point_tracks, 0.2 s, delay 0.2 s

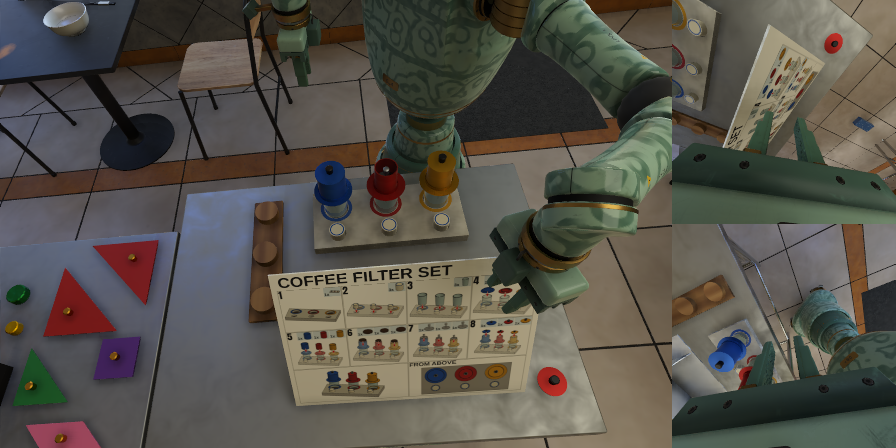R -66 -312 865, 9 51 85, 11 -86 50, 28. L 232 94 572, -5 55 84, 31 80 -51, 31. Base. Camera 838, -9 -51 -85
0: (292.7, 19.7, 0.763)
1: (301.4, 81.2, 0.853)
2: (304.8, 65.8, 0.877)
10: (544.4, 248.2, 0.472)
11: (513.2, 308.0, 0.559)
12: (494.1, 275.4, 0.585)
base: (0.000, 0.000, 0.000)

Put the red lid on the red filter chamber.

0: (292.6, 19.8, 0.763)
1: (301.4, 81.2, 0.853)
2: (304.7, 65.8, 0.877)
10: (583.6, 302.0, 0.513)
11: (548.2, 351.2, 0.599)
12: (527.5, 319.5, 0.625)
base: (0.000, 0.000, -0.001)
